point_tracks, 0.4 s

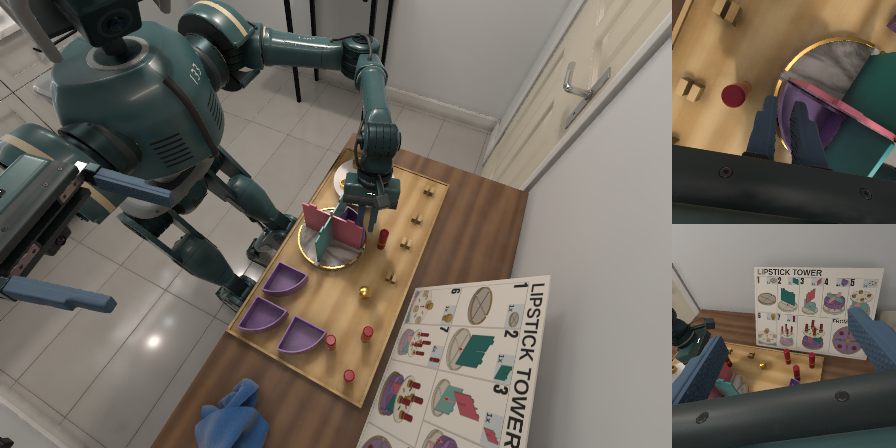R -199 19 302, 95 27 18, -12 80 -58, 110. L 67 2 699, -6 74 67, -99 -14 7, 14. Base. Camera 701, 0 -50 -86
0: (-8.2, 207.9, 0.281)
1: (161.5, 192.8, 0.340)
2: (93.1, 306.1, 0.264)
10: (372.1, 180.2, 0.618)
11: (357.3, 223.0, 0.700)
12: (372.0, 225.1, 0.698)
base: (0.000, 0.000, 0.000)

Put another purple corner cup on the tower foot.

0: (-8.1, 207.9, 0.281)
1: (161.5, 192.8, 0.340)
2: (93.3, 306.0, 0.264)
10: (372.5, 178.9, 0.615)
11: (357.4, 222.1, 0.697)
12: (372.2, 224.2, 0.694)
